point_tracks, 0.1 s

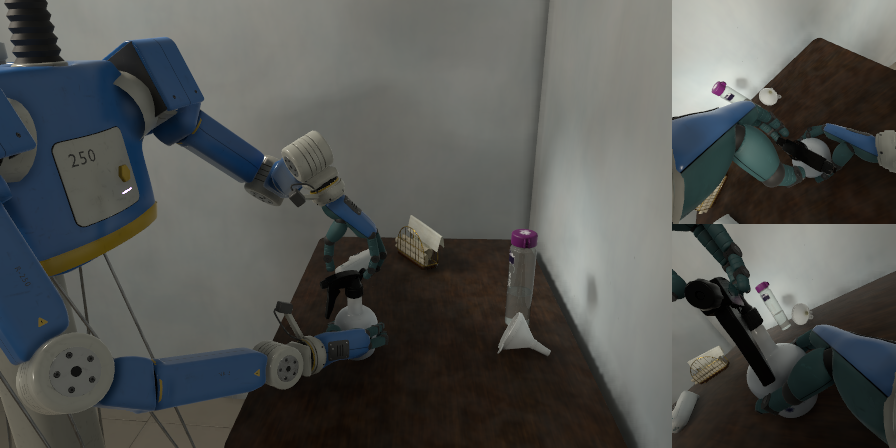R 41 205 1053, 20 -7 98, 98 2 -20, 75, tips 18 1 126, 20 94 127, 6 89 126. L 25 82 995, -14 92 36, -99 -16 3, 55, tips 15 -13 124, 21 -81 125, 3 -86 126. Camera 612, -4 -94 -35
0: (344.7, 345.0, 0.936)
1: (332.1, 325.7, 1.063)
2: (379.7, 328.5, 1.044)
3: (0.018, 0.001, 0.126)
4: (0.020, 0.094, 0.127)
5: (0.006, 0.089, 0.126)
10: (358.3, 207.0, 0.952)
11: (328.5, 263.9, 0.996)
12: (368.4, 270.4, 0.994)
13: (0.015, -0.013, 0.124)
14: (0.021, -0.081, 0.125)
15: (0.003, -0.086, 0.126)

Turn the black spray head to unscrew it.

0: (344.6, 346.1, 0.937)
1: (335.7, 327.3, 1.062)
2: (375.6, 330.1, 1.047)
3: (0.018, 0.047, 0.121)
4: (0.020, 0.068, 0.128)
5: (0.005, 0.071, 0.123)
10: (357.2, 198.5, 0.941)
11: (328.0, 253.5, 0.998)
12: (367.5, 264.0, 0.980)
13: (0.015, -0.011, 0.125)
14: (0.021, -0.082, 0.125)
15: (0.004, -0.083, 0.125)
